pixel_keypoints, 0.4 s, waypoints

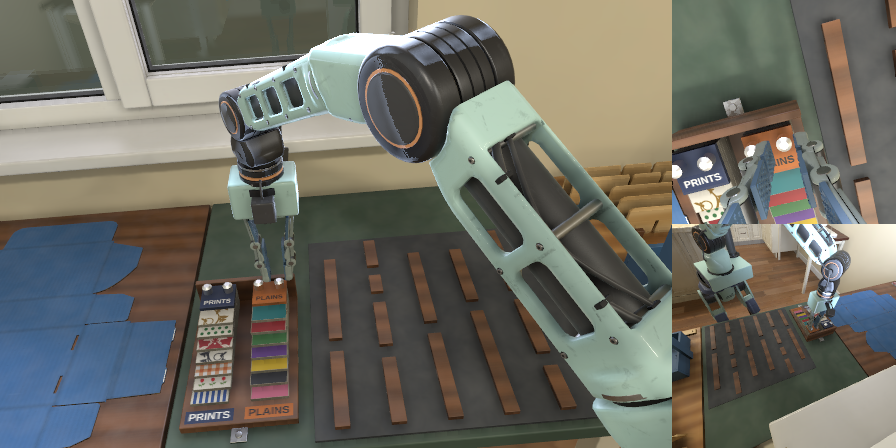R -97 70 884, 5 79 62, 100 -8 2, 23. Camera 703, -5 -78 -62

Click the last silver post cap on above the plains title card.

R423421412405525419461518420
